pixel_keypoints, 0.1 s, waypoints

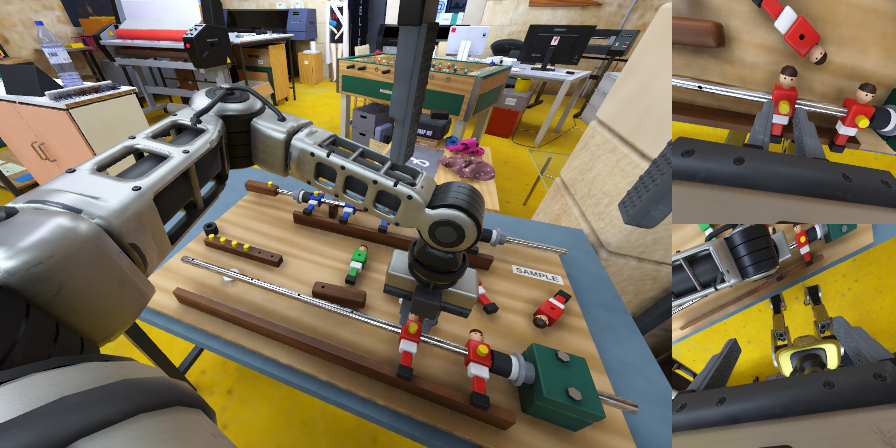R 96 -33 146, 0 78 63, 84 34 -42, 110. L 127 154 413, 1 78 63, 93 23 -29, 24. Base. Head 33 39. Camera 483, 0 -78 -63

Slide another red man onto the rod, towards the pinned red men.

R847053499 L595542521590631505566608528 B500500499 E500499
